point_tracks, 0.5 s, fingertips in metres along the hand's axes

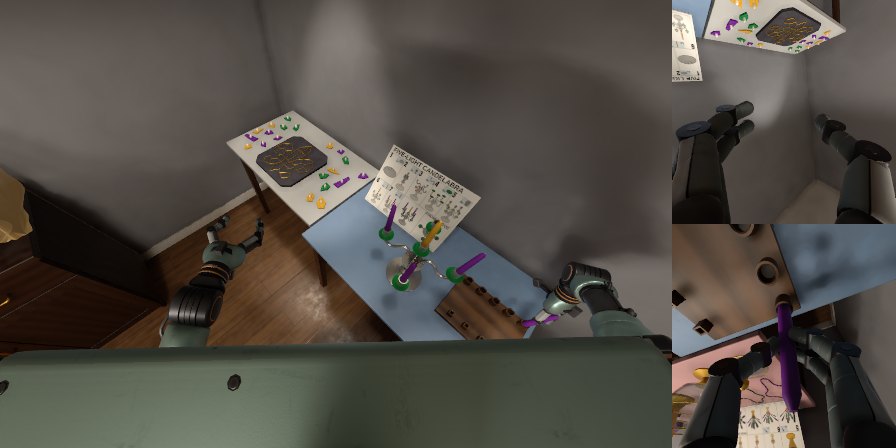R 683 318 742, 12 75 65, 93 -32 20, 6, tips 0 -11 145, 12 13 146, -12 12 146. L -252 -2 602, 6 -68 73, -98 -18 -9, 68, tips 0 43 146, 12 -41 147, -12 -42 147. Base. Camera 1683, 0 -54 -84
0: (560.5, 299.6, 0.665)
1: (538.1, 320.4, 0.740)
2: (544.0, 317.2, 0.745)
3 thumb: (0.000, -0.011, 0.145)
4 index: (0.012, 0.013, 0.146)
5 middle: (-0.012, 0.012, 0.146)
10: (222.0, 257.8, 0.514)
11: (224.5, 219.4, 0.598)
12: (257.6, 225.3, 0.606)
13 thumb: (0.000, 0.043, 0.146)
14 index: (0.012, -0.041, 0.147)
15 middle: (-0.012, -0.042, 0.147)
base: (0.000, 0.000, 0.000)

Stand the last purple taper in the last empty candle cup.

0: (569.3, 296.5, 0.639)
1: (546.0, 318.0, 0.715)
2: (550.5, 315.4, 0.719)
3 thumb: (0.000, 0.010, 0.133)
4 index: (0.012, -0.007, 0.137)
5 middle: (-0.012, -0.004, 0.139)
10: (222.0, 257.8, 0.514)
11: (224.4, 219.4, 0.598)
12: (257.7, 225.3, 0.605)
13 thumb: (0.000, 0.044, 0.146)
